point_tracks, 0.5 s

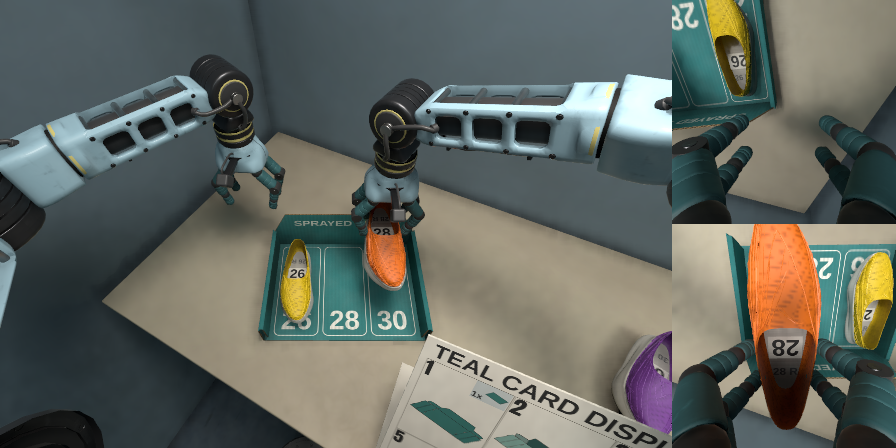R 87 -5 587, 1 61 79, -100 1 1, 55, tips 19 -34 130, 19 37 131, -19 32 131, -19 -28 131. L -160 -58 631, 0 61 79, -99 -10 8, 68, tips 19 42 130, 19 -42 131, -19 -42 131, -19 42 131. Base. Head 9 52. Camera 644, 0 -61 -79
0: (391.9, 171.3, 0.492)
1: (403.9, 220.2, 0.587)
2: (362.6, 220.4, 0.587)
3: (0.019, -0.034, 0.130)
4: (0.019, 0.037, 0.131)
5: (-0.019, 0.032, 0.131)
6: (-0.019, -0.028, 0.131)
10: (237.9, 143.2, 0.536)
11: (230.6, 191.0, 0.634)
12: (274.8, 195.0, 0.627)
13: (0.019, 0.042, 0.130)
14: (0.019, -0.042, 0.131)
15: (-0.019, -0.042, 0.131)
16: (-0.019, 0.042, 0.131)
base: (0.000, 0.000, 0.000)
head: (0.152, 0.909)

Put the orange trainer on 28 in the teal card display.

0: (361.0, 174.9, 0.477)
1: (373.5, 224.5, 0.572)
2: (339.5, 224.5, 0.572)
3: (0.019, -0.013, 0.125)
4: (0.019, 0.002, 0.121)
5: (-0.019, -0.001, 0.119)
6: (-0.019, 0.004, 0.118)
10: (238.8, 143.2, 0.534)
11: (231.4, 191.1, 0.633)
12: (275.6, 195.1, 0.626)
14: (0.019, -0.043, 0.131)
16: (-0.019, 0.043, 0.131)
